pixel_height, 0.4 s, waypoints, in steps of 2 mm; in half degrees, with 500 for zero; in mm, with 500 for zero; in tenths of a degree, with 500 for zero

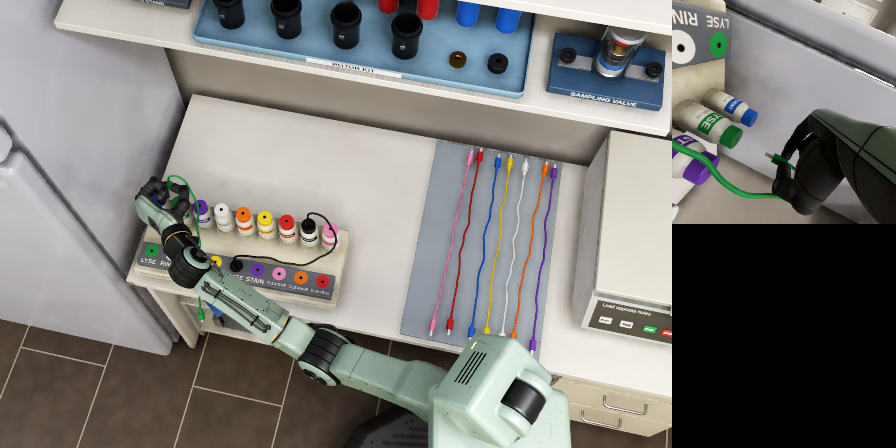R -406 1560 807, 20 24 95, -98 0 20, 0, tips 23 43 128, 25 68 132, 8 54 76, -14 52 67. Base. Camera 2530, -2 91 41, 100 2 0

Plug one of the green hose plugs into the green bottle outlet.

R170181485500500500500t501513494i503485492m500501498r500500499 B500500500
